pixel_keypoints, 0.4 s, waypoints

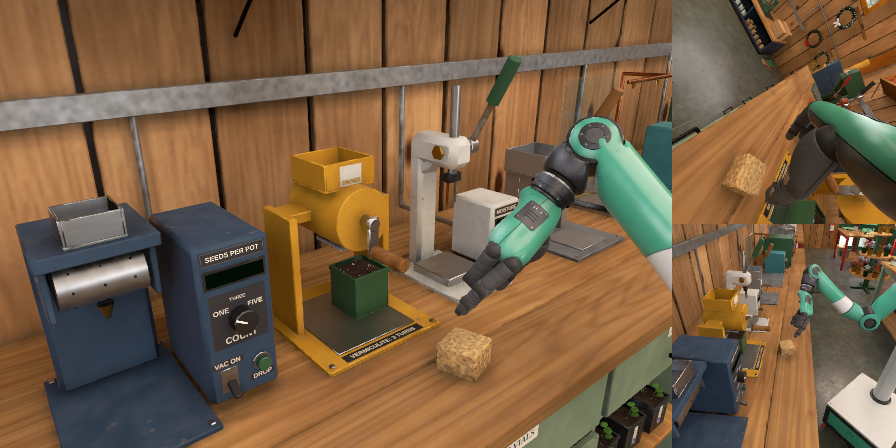R 229 106 788, -31 74 59, -70 25 -67, 62, tips 22 2 153, 21 114 155, 8 54 93. Camera 539, -3 -94 -35

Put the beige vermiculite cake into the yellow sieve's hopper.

R697552521661615519642646518t500500500i500500500m500500500
